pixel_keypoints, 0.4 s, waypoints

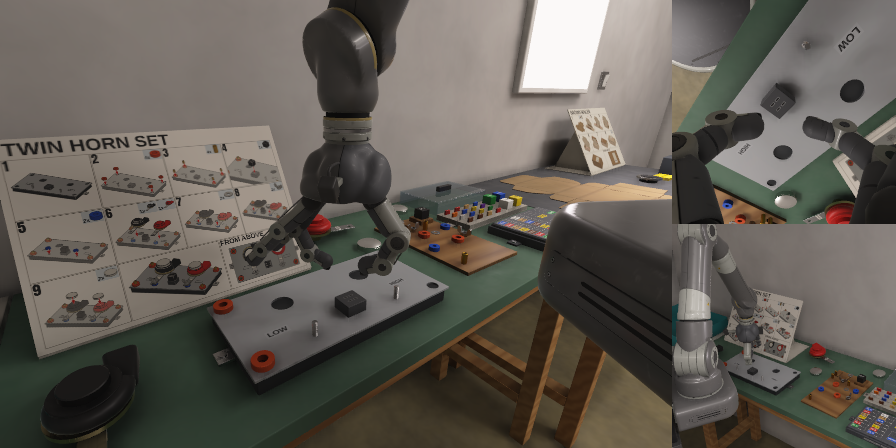R 13 62 484, -1 94 35, -96 -11 26, 36, tips 0 -31 158, 30 124 157, 0 28 160, -30 122 160. Camera 327, 0 -93 -36

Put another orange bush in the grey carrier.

R546426621552547590532530635t500501500i500500501m500500500r500504496
